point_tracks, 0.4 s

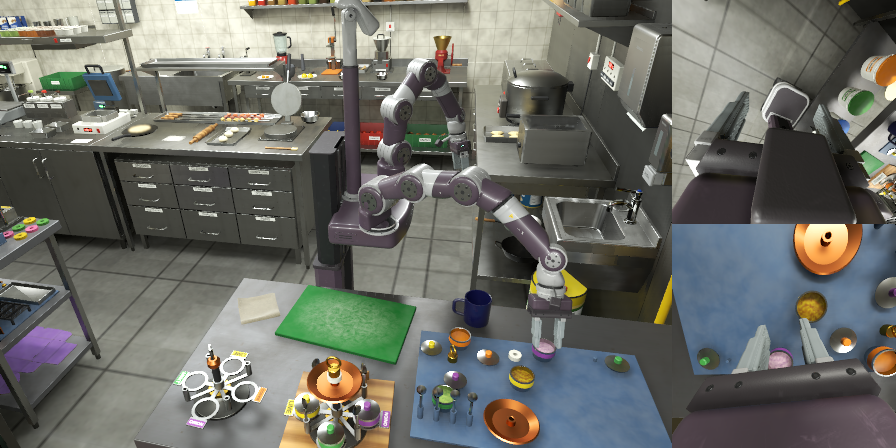R 546 305 1228, 0 99 16, -99 -1 11, 43. L 525 -231 1983, 20 91 35, 9 34 -94, 94. Base. Camera 1041, -5 -87 -50
0: (549.1, 296.3, 1.209)
1: (558.6, 341.3, 1.225)
2: (533.1, 340.3, 1.232)
10: (457.3, 139.7, 1.941)
11: (465.2, 171.0, 1.930)
12: (456.0, 164.6, 2.037)
base: (0.000, 0.000, 0.000)

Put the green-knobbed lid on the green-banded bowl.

0: (554.8, 298.3, 1.212)
1: (564.9, 342.8, 1.229)
2: (539.5, 342.3, 1.235)
10: (457.2, 139.7, 1.941)
11: (465.2, 171.0, 1.930)
12: (456.0, 164.6, 2.037)
